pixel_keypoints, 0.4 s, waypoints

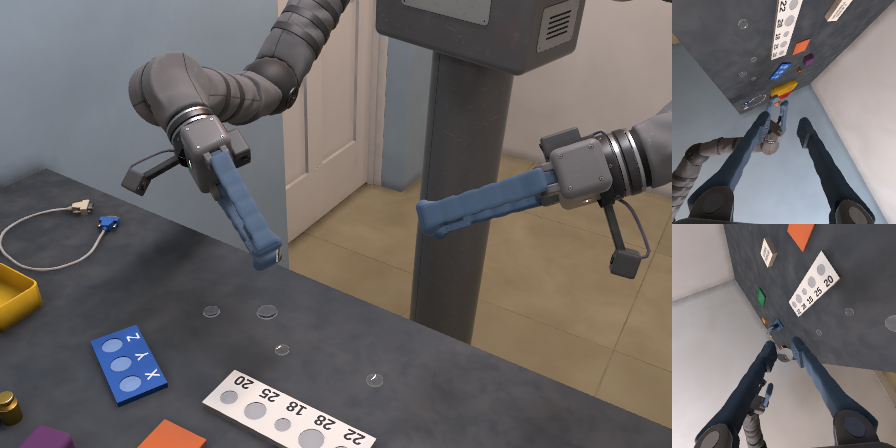R -81 28 738, 52 79 -32, -9 42 90, 23. L 106 -6 664, -91 29 29, -32 -9 -94, 44. Camera 1389, 0 -84 -55

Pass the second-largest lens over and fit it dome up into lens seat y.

R367405495412517496422528493 L677431507551462519572501506
